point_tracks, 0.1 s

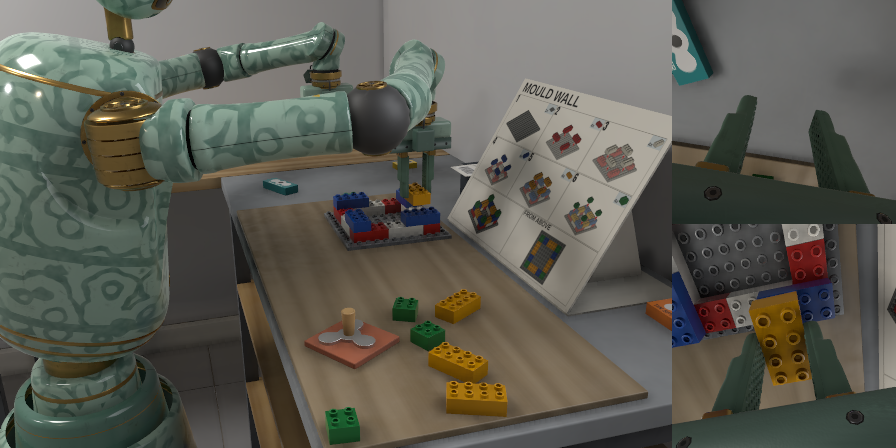R 139 -61 1205, 3 94 33, 97 -11 23, 30. L -16 -191 1550, 4 94 34, 97 -11 20, 41. Base. Camera 459, -3 -94 -34
0: (415.3, 120.2, 1.165)
1: (400.8, 189.6, 1.200)
2: (427.9, 186.8, 1.211)
10: (325.4, 84.6, 1.509)
11: (341.1, 137.2, 1.556)
12: (314.5, 139.6, 1.543)
base: (0.000, 0.000, 0.000)

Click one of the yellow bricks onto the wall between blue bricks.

0: (418.0, 118.2, 1.209)
1: (412.1, 184.3, 1.247)
2: (423.2, 183.1, 1.252)
10: (325.3, 84.5, 1.509)
11: (341.0, 137.1, 1.555)
12: (314.4, 139.5, 1.543)
